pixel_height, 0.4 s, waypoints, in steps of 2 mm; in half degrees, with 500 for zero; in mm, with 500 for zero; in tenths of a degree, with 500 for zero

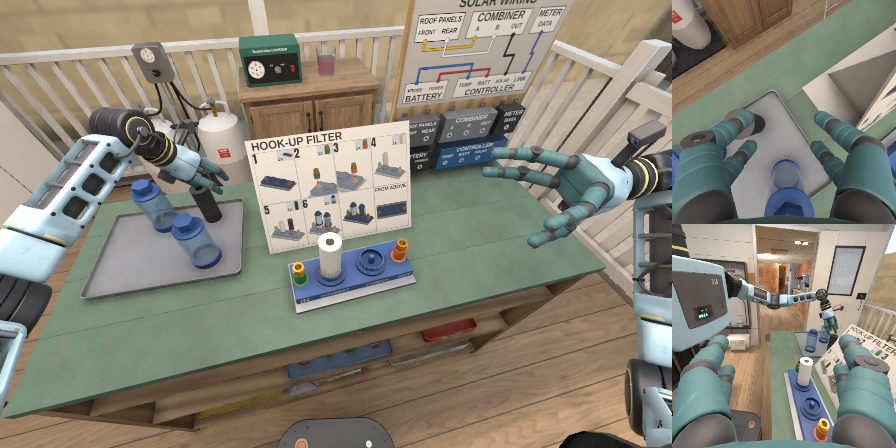R 252 251 268, -99 7 -12, -12 -6 99, 112, tips 19 -66 131, 19 66 131, -19 66 131, -19 -66 131. L -318 431 509, 19 88 44, 93 -1 -37, 61, tips 19 39 131, 19 -39 131, -19 -39 131, -19 39 131. Base. Camera 1486, 0 76 65, 100 0 0

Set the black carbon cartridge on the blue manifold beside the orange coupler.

R518193618500500500500t500500500r500500500 L192178514503486500501t500500500i500499500m500499500r500501500 B500500500
